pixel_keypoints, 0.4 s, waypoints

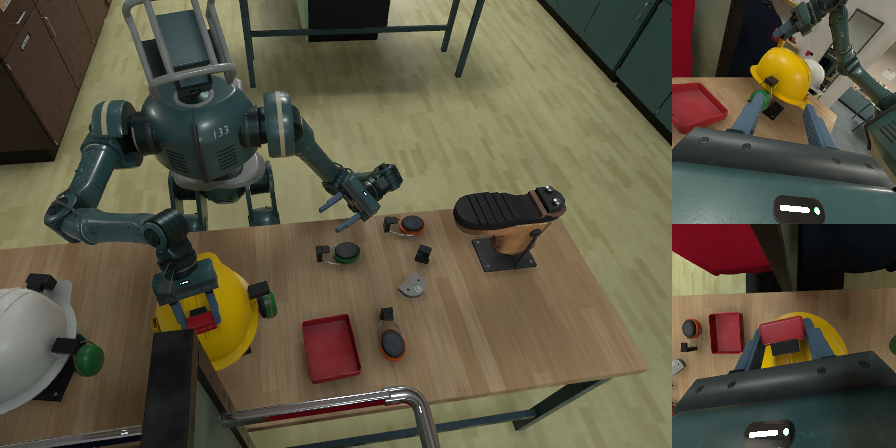R -270 196 849, 18 89 41, -93 28 -22, 51. L -11 -15 1081, -75 54 -38, -63 -75 18, 56. Base. Camera 1087, 4 -61 -79

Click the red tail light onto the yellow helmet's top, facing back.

R346570505392632509340659501 L529454500486473500504507500
